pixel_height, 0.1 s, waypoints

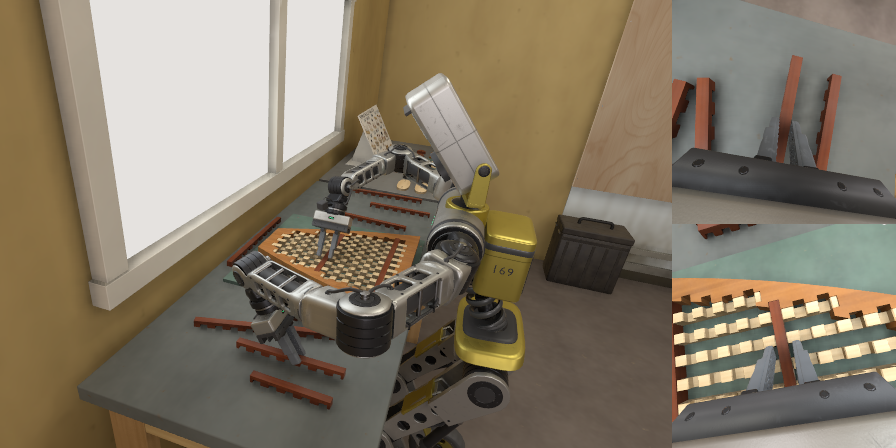R 18 623 1123, -15 87 -48, -95 0 31, 25. L -32 633 695, 48 86 -15, -31 0 -95, 15. Base. Camera 670, 3 42 91, 100 -8 0

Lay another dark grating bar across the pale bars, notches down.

R328243070500510500500 L297336069500500501485 B499500500
